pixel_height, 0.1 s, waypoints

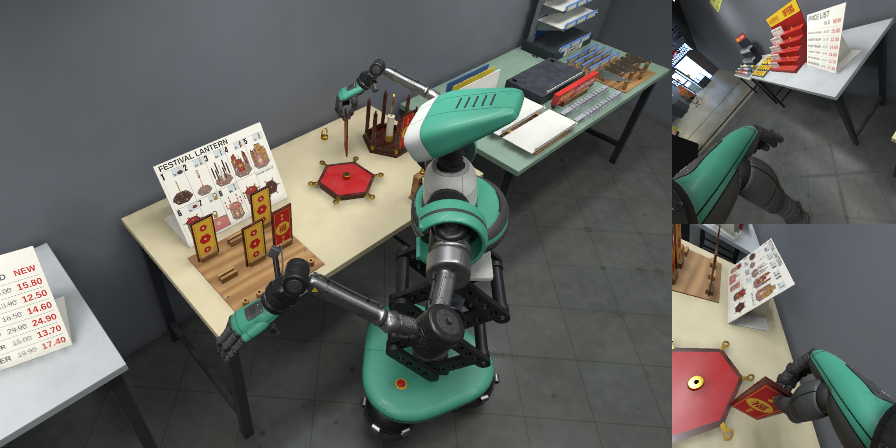R 69 1104 1740, -2 100 -1, -100 -2 -6, 2, tips 14 38 124, 24 54 125, 7 55 125, -10 43 56, -22 42 51. L -163 992 654, -1 100 0, 94 1 34, 96, tips 15 12 123, 21 -106 124, 4 -106 125, -13 -107 122, -28 -104 102. Base. Camera 1323, 2 69 72, 100 -3 0

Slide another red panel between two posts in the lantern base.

R356104216501493499499t501511496i499496498m499494497r500499500l501500500 L249339330500500500500 B500500500
